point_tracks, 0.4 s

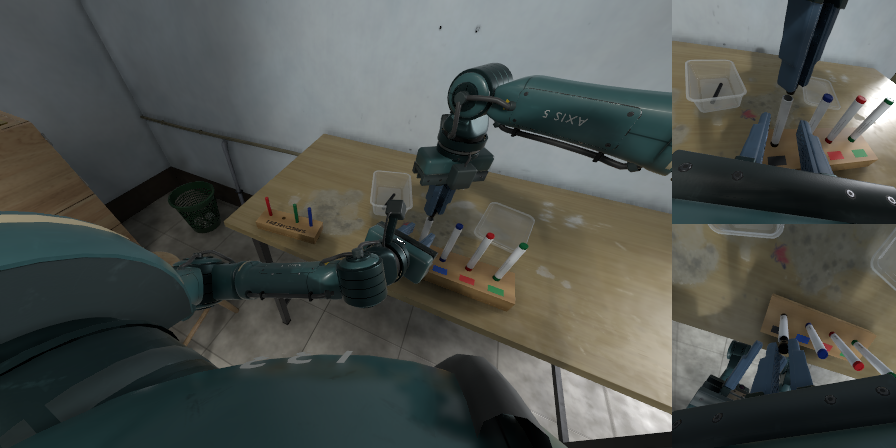R 193 -32 484, 0 70 71, 99 -9 9, 12. L 166 20 495, 62 -27 73, 75 48 -46, 32. Base. Camera 496, 0 -70 -72
0: (455.4, 150.5, 0.399)
1: (426.2, 207.2, 0.483)
2: (441.9, 205.8, 0.486)
10: (390.7, 254.8, 0.407)
11: (430.5, 239.7, 0.483)
12: (406.9, 226.6, 0.507)
base: (0.000, 0.000, 0.000)

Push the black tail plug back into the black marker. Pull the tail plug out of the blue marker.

0: (454.2, 152.6, 0.402)
1: (428.2, 208.1, 0.487)
2: (438.0, 207.2, 0.488)
10: (390.8, 254.5, 0.406)
11: (430.5, 239.5, 0.483)
12: (406.9, 226.4, 0.506)
